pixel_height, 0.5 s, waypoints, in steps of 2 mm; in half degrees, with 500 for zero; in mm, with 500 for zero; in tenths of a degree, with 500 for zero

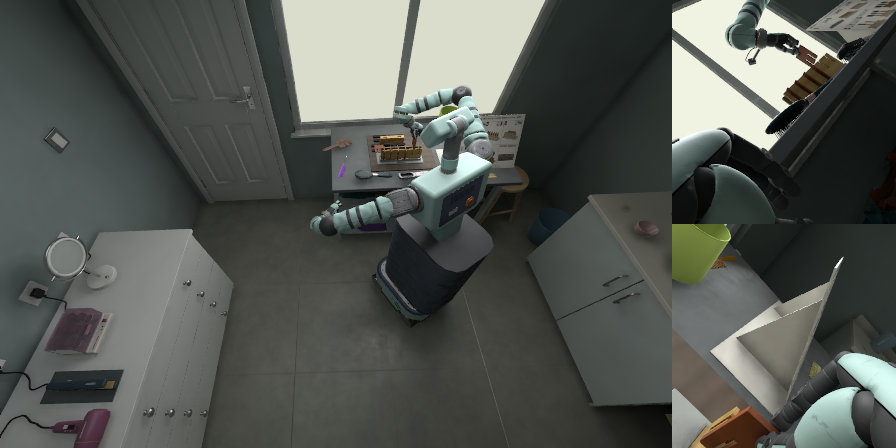R 416 1052 1314, 7 100 0, 100 -7 1, 0, tips 13 30 105, 14 43 105, 5 38 53. L -31 1290 1003, 32 71 62, -44 69 -57, 18, tips 13 -24 105, 18 -55 105, 3 -55 106. Base. Camera 1996, -3 82 57, 100 4 0

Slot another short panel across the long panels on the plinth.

R414140458500506503500t501510497i501494498m500500500 L338207353500500500501t500500500i500499500m500500500 B500500500
